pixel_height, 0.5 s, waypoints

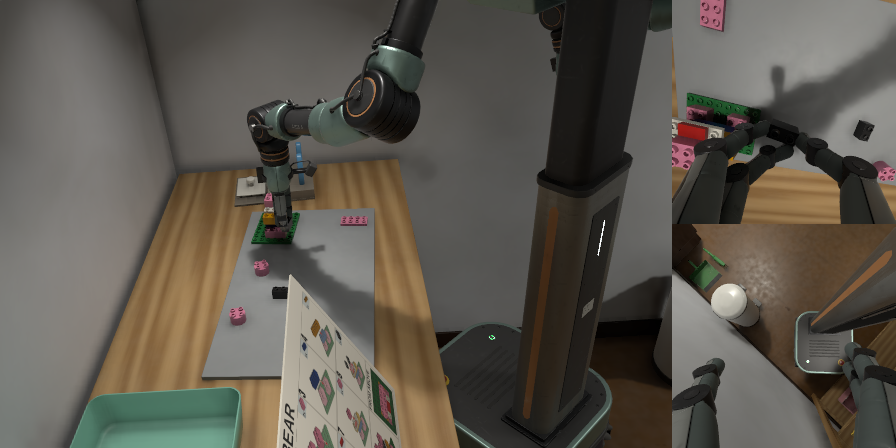R 545 635 1433, 27 94 -21, -69 3 -72, 126, tips 0 -75 146, 12 74 147, -12 74 147. L -165 736 1168, 0 100 1, 8 1 -100, 12, tips 0 20 144, 12 -22 147, -12 3 141. Base. Camera 839, -4 54 84, 100 7 0

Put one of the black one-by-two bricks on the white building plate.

R580108204 L272199128500383500488t500488496i500518494m500500499 B500500500
